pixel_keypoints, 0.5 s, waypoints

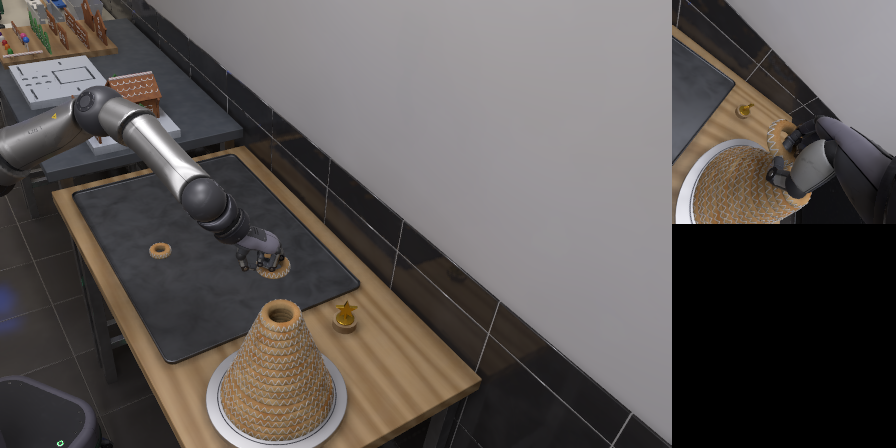R -137 85 1128, -9 79 60, 96 -8 25, 4, tips 15 27 90, 15 50 92, 6 37 53, -9 36 47. Base. Camera 1022, 9 -80 -60

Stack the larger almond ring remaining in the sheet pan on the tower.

R434545450427624454438623452t501507497i501493496m500500500r500499501 B500500500
